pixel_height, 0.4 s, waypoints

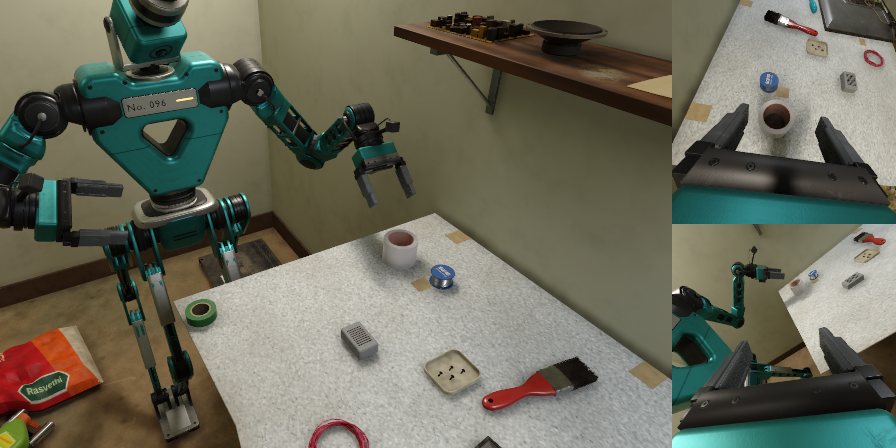R -383 449 708, 83 33 45, 31 39 -86, 94. L 133 540 934, 36 65 -67, -87 -3 -49, 94. Camera 694, 1 55 83, 100 -1 0

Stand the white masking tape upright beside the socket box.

L387219082502493498500
